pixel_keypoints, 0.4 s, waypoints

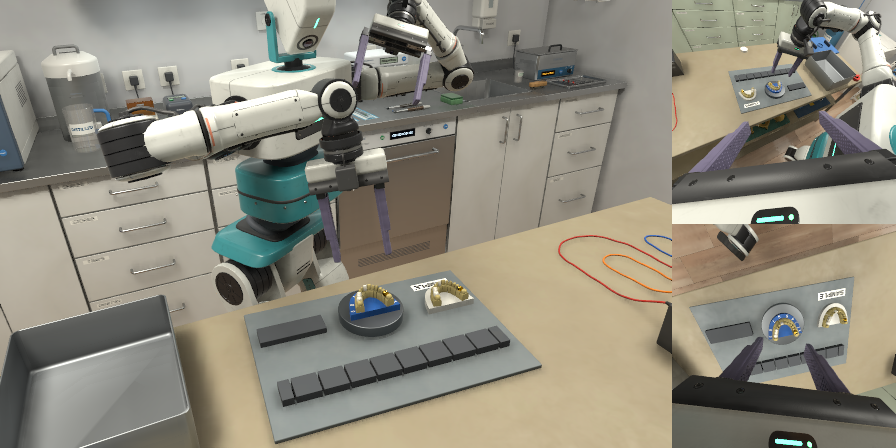R 44 45 859, 19 92 34, 98 -17 -9, 77. L 111 -294 1084, -20 93 -30, -96 -25 -12, 128. Camera 594, -4 -89 -46

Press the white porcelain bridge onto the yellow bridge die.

R506433522487548512568513501 L559230500517283500581312500
